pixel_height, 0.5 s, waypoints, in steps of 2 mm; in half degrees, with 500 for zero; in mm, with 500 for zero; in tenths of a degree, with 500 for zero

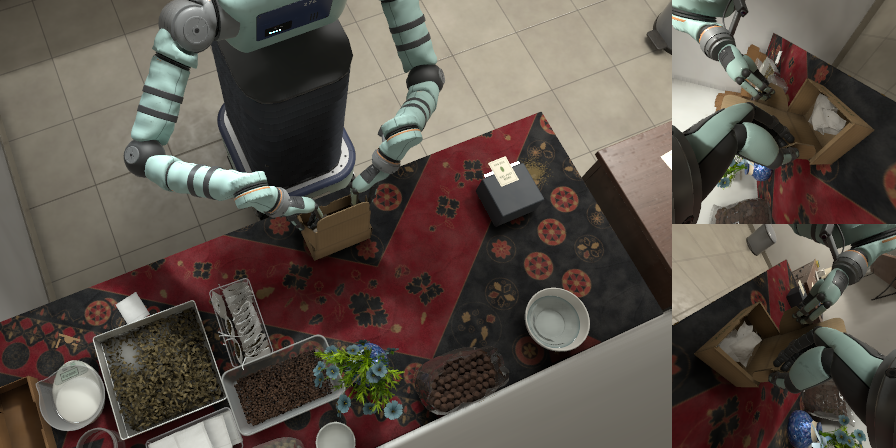R -16 1441 528, 14 94 -31, 96 -5 29, 8, tips 13 28 104, 18 48 105, 4 50 104. L 121 1442 587, 13 94 -31, 87 4 50, 7, tips 13 -29 104, 17 -49 105, 3 -49 105. Base. Camera 2318, 3 94 35, 100 -4 0

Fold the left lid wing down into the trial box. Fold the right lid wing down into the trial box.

R308223438501507498504t500498501i500504501m500502501 L362202438499493502505t500502501i500497501m500498500 B500500500
